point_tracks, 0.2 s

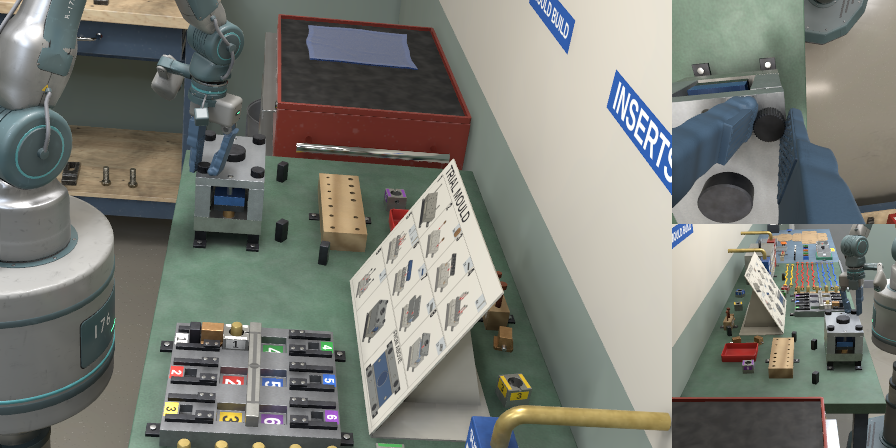R -254 -110 1835, -19 85 50, -93 -31 19, 23. Base. Camera 967, 11 -87 -48
0: (205.6, 104.8, 1.776)
1: (208.4, 167.2, 1.831)
2: (187.1, 160.1, 1.839)
base: (0.000, 0.000, 0.000)

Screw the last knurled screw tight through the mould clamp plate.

0: (206.1, 105.9, 1.776)
1: (202.5, 166.2, 1.834)
2: (196.0, 161.2, 1.845)
